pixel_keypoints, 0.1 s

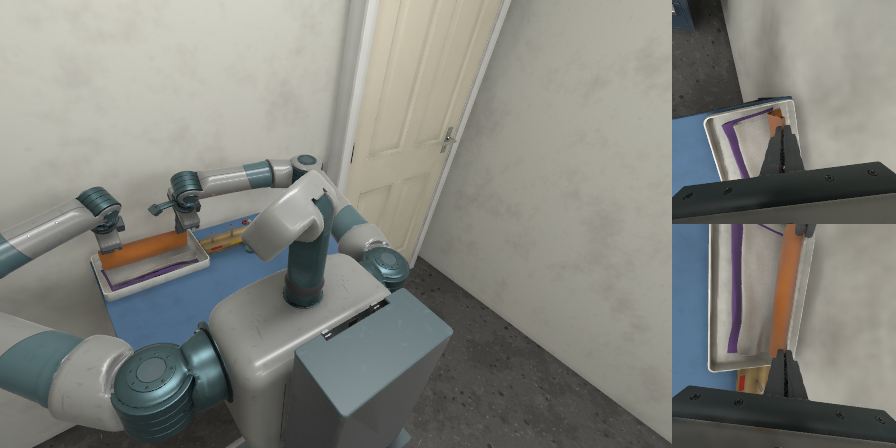R -509 15 1110, -44 44 79, -47 -85 22, 2. L -664 71 994, -44 44 79, -47 -86 22, 3. Base. Camera 1620, 14 -81 -57

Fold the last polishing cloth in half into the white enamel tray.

R350490498347518499346512498 L272520498274537499278552497 B500500500
